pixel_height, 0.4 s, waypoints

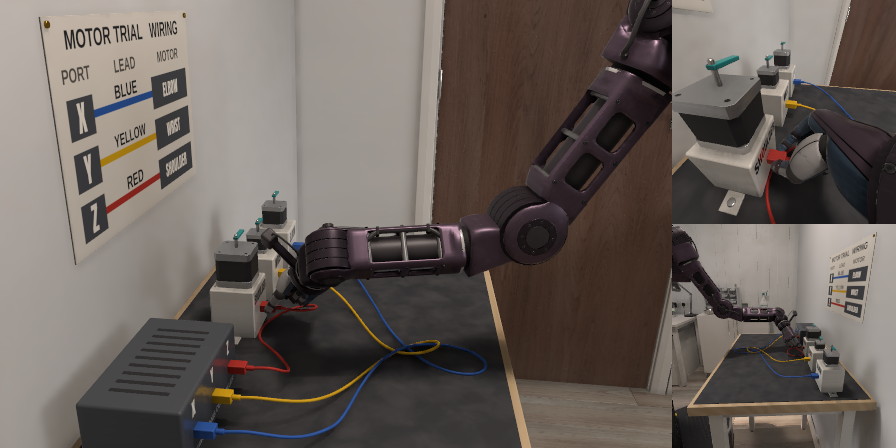R -99 452 888, -62 77 14, 26 4 97, 3, tips 10 28 104, 13 51 106, 6 36 55, -8 34 49, -18 32 45. Base. Camera 497, 0 34 94, 100 -1 0

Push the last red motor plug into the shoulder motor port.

R272302045500500500520t502482500i500518499m500500502r500500502l501500502 B500500500
